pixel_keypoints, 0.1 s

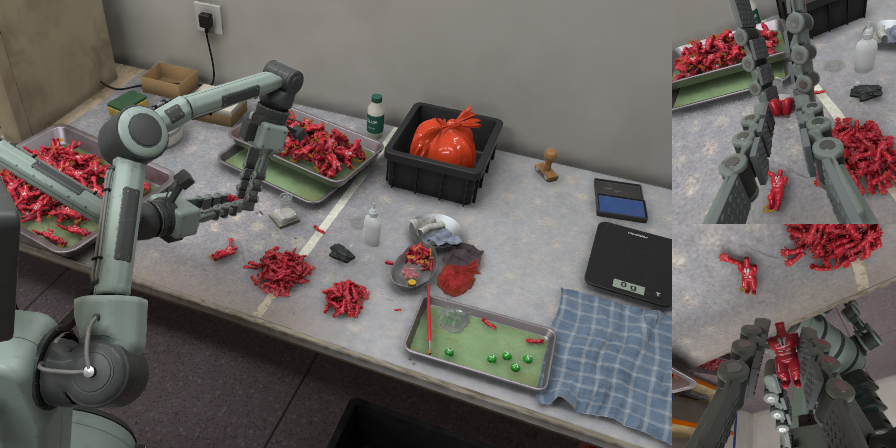R -177 -53 1343, -32 90 31, 44 43 -79, 26. L -207 -39 1312, 58 -17 79, 77 42 -48, 20. Camera 979, 1 -77 -64

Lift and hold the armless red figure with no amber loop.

R427374500408456492412462508 L345483500395472504388465497
